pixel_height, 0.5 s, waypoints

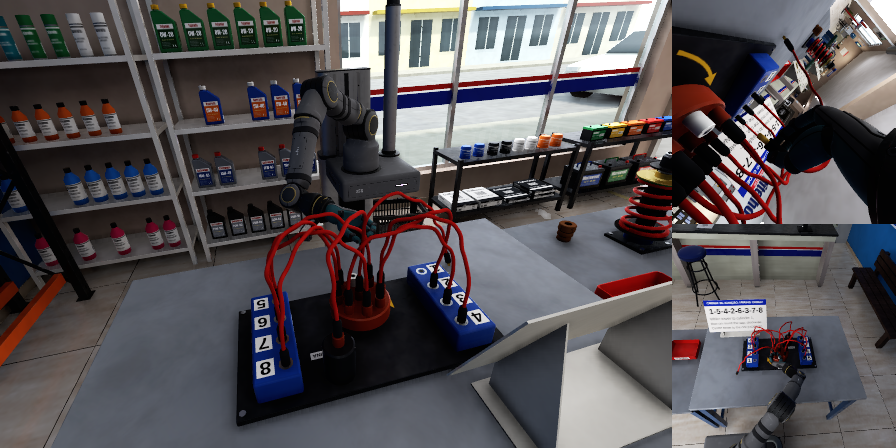R 41 363 592, 32 9 -94, 94 7 33, 10, tips 14 26 104, 18 49 105, 4 49 105. Base. Camera 531, -2 48 88, 100 5 0

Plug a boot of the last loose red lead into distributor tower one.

R351257138503500492490t503524490i498487494m500492496 B500500500
